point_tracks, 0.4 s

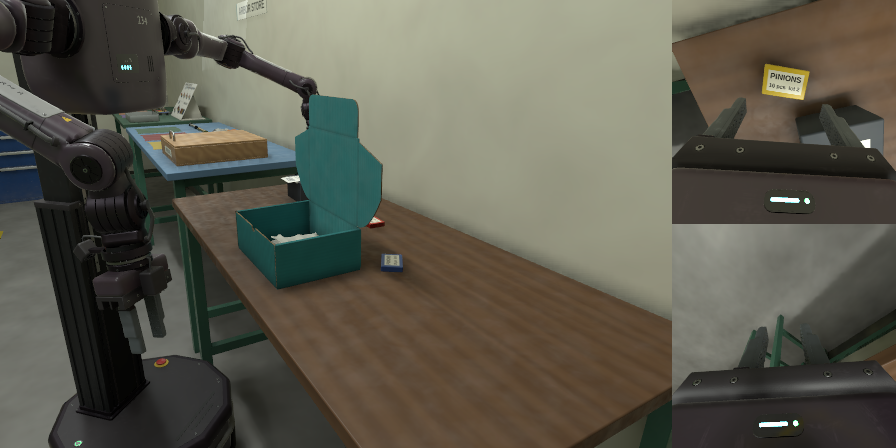R -294 178 714, 12 96 24, 27 -27 93, 40. L -44 -218 1697, 20 92 35, 17 32 -93, 91. Base. Camera 446, 0 -94 -33
0: (130.0, 264.3, 0.685)
1: (134.5, 346.2, 0.687)
2: (159.2, 327.3, 0.742)
10: (316.3, 132.6, 1.655)
11: (325.4, 167.4, 1.645)
12: (321.2, 161.5, 1.749)
base: (0.000, 0.000, 0.000)

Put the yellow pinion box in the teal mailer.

0: (129.9, 264.4, 0.685)
1: (134.5, 346.2, 0.687)
2: (159.2, 327.3, 0.742)
10: (320.3, 136.5, 1.661)
11: (328.5, 171.5, 1.649)
12: (325.3, 164.9, 1.756)
